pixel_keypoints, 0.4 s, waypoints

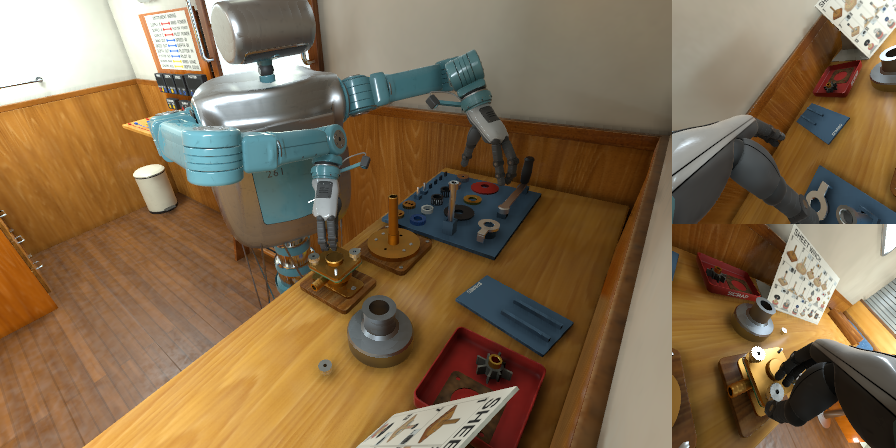R -9 35 789, 9 84 54, -21 54 -81, 31, tips 15 24 124, 24 69 125, 7 70 126. L 333 -122 777, 9 84 54, -43 -45 78, 96, tips 15 12 123, 24 -106 124, 6 -106 125. Base. Camera 1397, -9 -84 -54

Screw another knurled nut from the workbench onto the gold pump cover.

R490452501488514499504529501t500500500i500499500m500500500 L653339500t500500500i500501500m500500500 B500500500
